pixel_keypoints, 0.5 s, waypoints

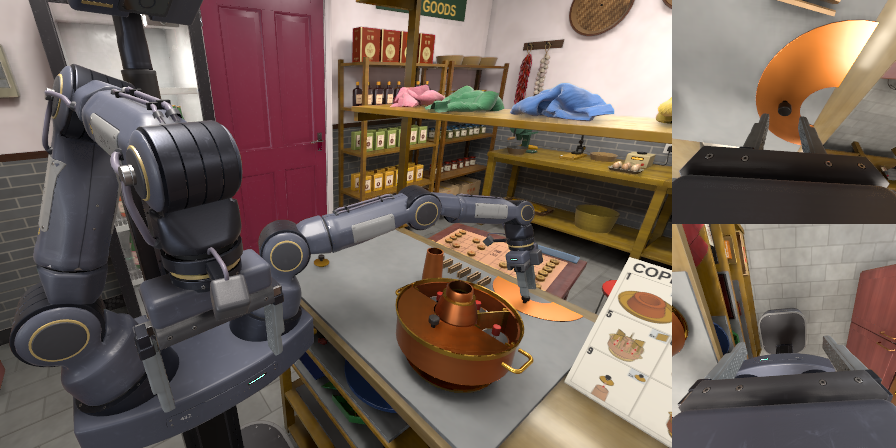R -122 156 361, 1 92 40, -79 25 -56, 110. L 548 183 936, 23 96 14, 74 -27 61, 42. Base. Camera 1458, -1 -92 -40

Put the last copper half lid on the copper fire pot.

R372571501442671500325758501 L680549514691601513682614514 B500500500
